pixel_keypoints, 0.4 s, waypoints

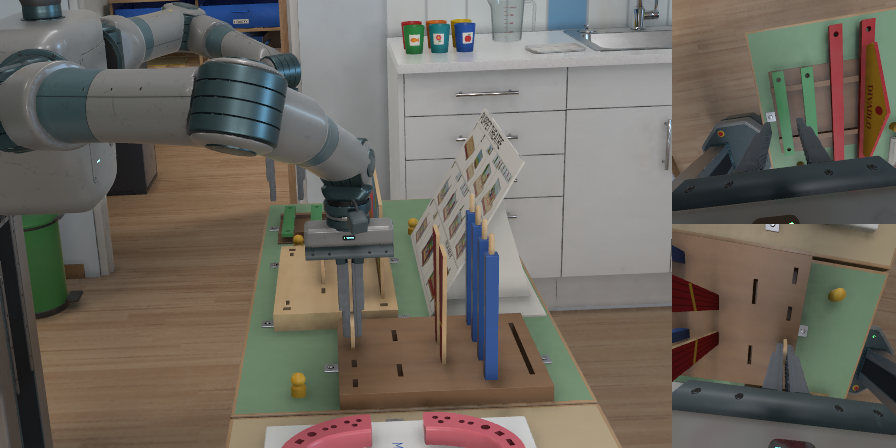R 25 156 1549, 4 95 31, -100 4 0, 5. L -103 -63 2154, 4 95 31, 100 -4 0, 46. Base. Camera 660, -4 -95 -31

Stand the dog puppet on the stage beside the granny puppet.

R502485526512594525499595525 L447371500 B500500500
